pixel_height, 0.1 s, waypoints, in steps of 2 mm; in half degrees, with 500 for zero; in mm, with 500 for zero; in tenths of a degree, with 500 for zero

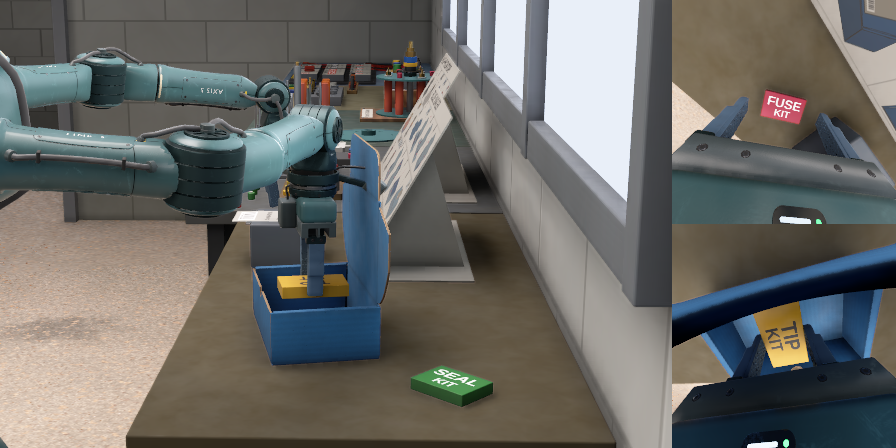R -34 428 1455, -2 100 0, 17 0 -99, 53. L -86 442 1988, 15 98 10, 56 0 -83, 95. Base. Camera 1305, 0 23 97, 100 0 0

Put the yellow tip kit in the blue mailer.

R313306419501499499498 L289204432 B500499500
